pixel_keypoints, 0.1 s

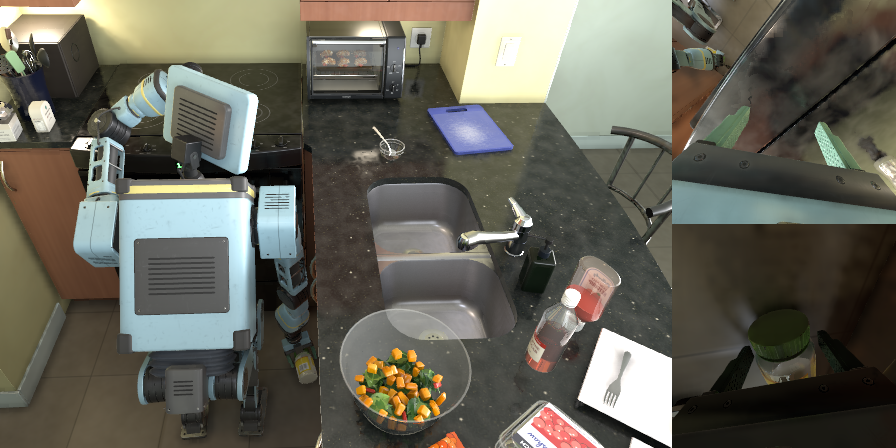R -135 560 2117, 25 83 49, 94 -34 10, 90. L -440 -308 1699, -2 63 78, -58 -64 50, 92. Camera 1865, 2 -75 -66

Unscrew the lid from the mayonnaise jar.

R459676493455714493480700492 L361316500
